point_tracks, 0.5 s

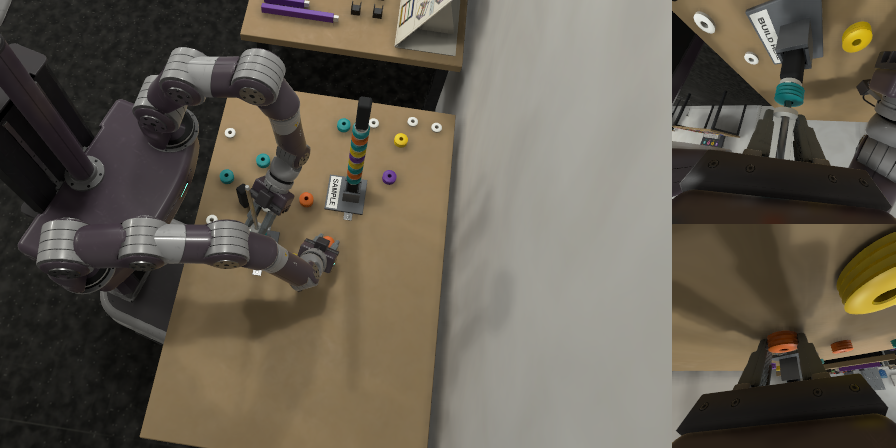R -23 51 1653, 25 -32 91, -92 -38 11, 37. L -199 7 1506, -45 79 42, 81 55 -18, 30. Base. Camera 1568, 4 -38 -93
0: (314.4, 258.2, 1.543)
1: (336.1, 245.7, 1.649)
2: (317.0, 237.7, 1.656)
10: (274.6, 186.6, 1.456)
11: (263.1, 231.4, 1.501)
12: (247.3, 220.3, 1.510)
base: (0.000, 0.000, 0.000)

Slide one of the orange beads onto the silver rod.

0: (314.2, 258.2, 1.543)
1: (334.5, 245.0, 1.650)
2: (318.4, 238.3, 1.655)
10: (274.6, 188.5, 1.466)
11: (269.0, 236.9, 1.508)
12: (242.3, 218.4, 1.524)
